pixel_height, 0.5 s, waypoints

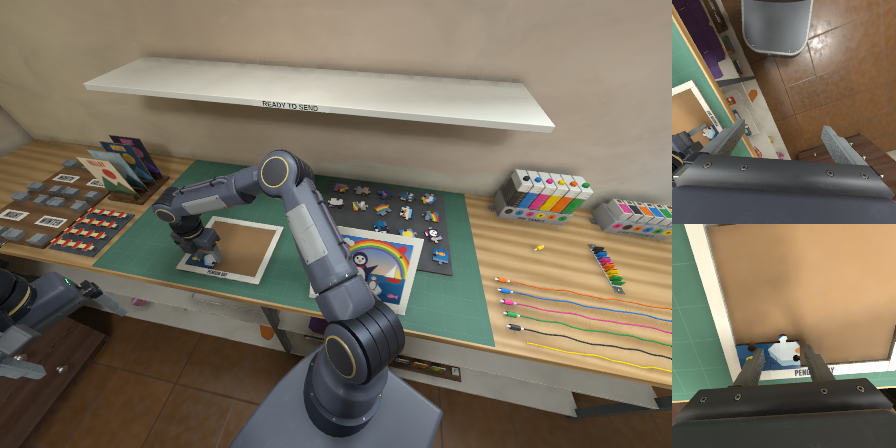R -394 648 431, 0 100 0, 98 0 -20, 56. L -424 434 129, 0 100 0, -60 0 -80, 110. Base. Head -53 49. Camera 674, 0 75 66, 100 0 0

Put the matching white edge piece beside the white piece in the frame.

R218242055500500500500 L079337239500500500500 B500500500
